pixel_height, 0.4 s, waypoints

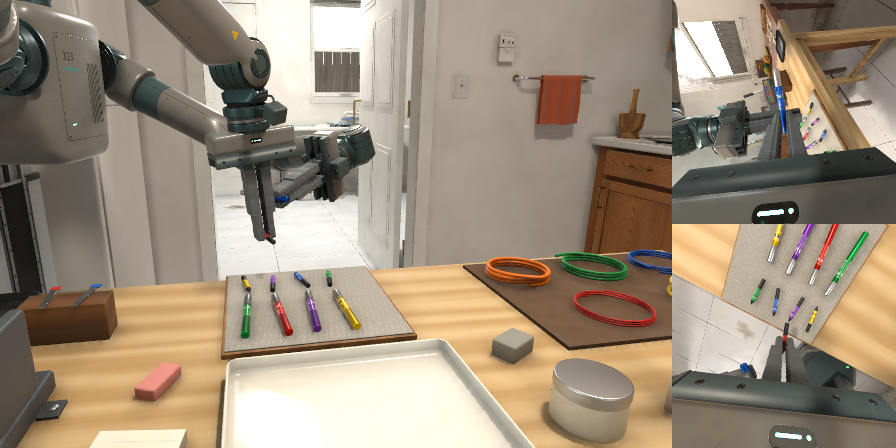R -117 214 733, 8 99 9, -87 11 -48, 7. L -98 171 796, -55 26 -80, 15 97 22, 10. Camera 296, 0 27 96, 100 0 0

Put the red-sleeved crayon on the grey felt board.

R323256053494528507493 L279196125500500500491
